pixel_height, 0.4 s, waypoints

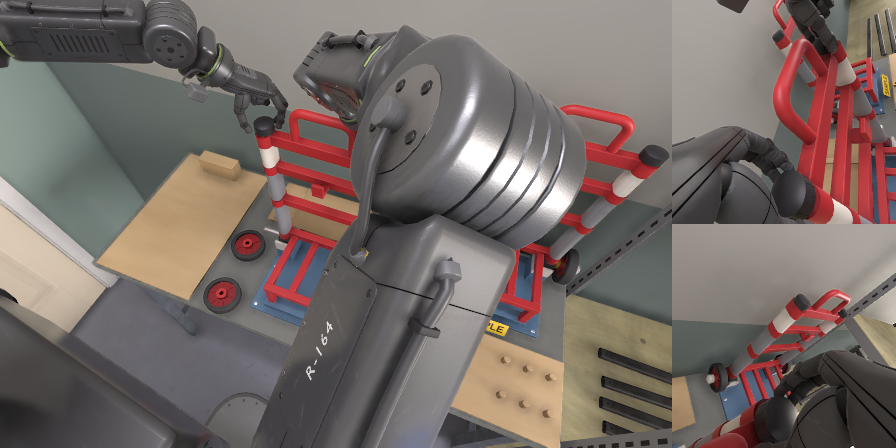R 85 434 430, 0 100 -1, 98 0 20, 40, tips 12 13 105, 21 66 106, 5 65 106, -8 34 49, -18 34 44. L -132 435 517, 0 100 -1, -93 -1 -37, 41, tips 13 -12 105, 21 -65 106, 5 -66 105, -8 -34 49, -18 -35 44. Base. Camera 890, 0 83 56, 100 0 0

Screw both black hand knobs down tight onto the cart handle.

R386157455501388502504t500497500i500502500m500502500r500500505l500499503 L263123456500388500503t500501500i499497500m500498500r500501504l500502503 B500500500
